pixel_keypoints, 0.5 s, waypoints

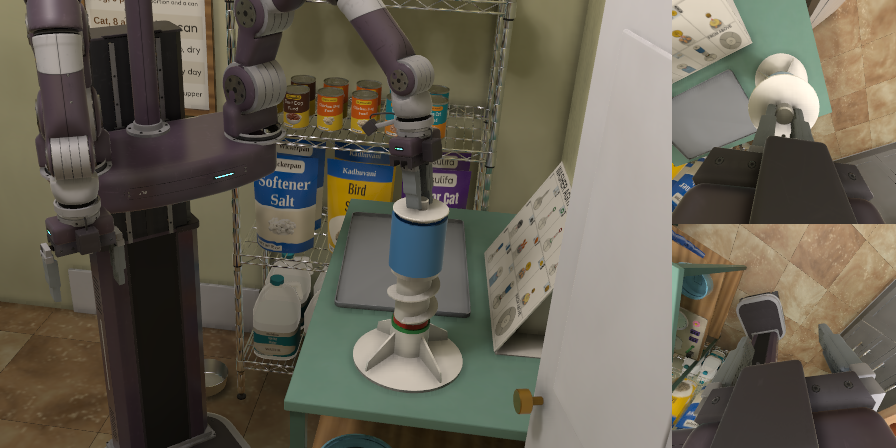R -407 97 1308, -3 89 46, -84 23 -50, 94. L 151 -45 1447, 10 93 34, -65 33 -69, 24. Base. Camera 968, 3 -89 -46

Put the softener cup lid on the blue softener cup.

R244490500 L576375504578473510584468498 B500500500
